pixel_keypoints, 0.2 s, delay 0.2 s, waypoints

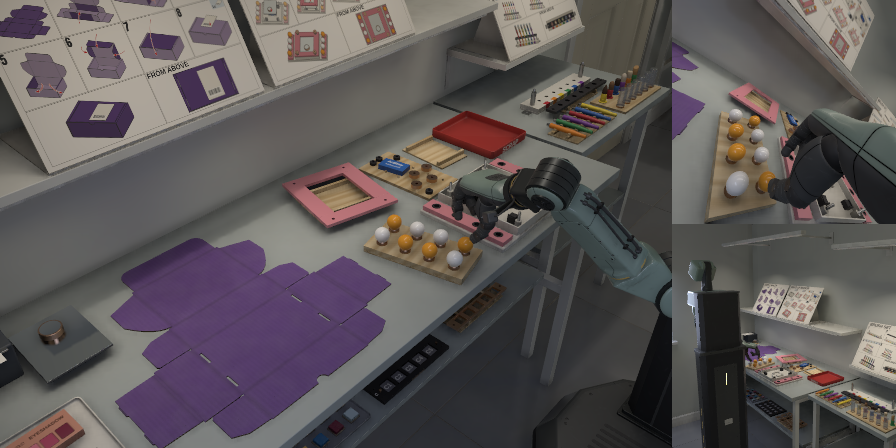R 261 1 1287, -10 65 75, -41 -72 56, 25, tips 20 26 148, 20 87 150, 8 52 89, -13 48 79. Base. Camera 1623, -2 -82 -57

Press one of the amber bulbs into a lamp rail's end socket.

R645449509635525507622497510t501500500i500499500m500500500r500500499 B500500500
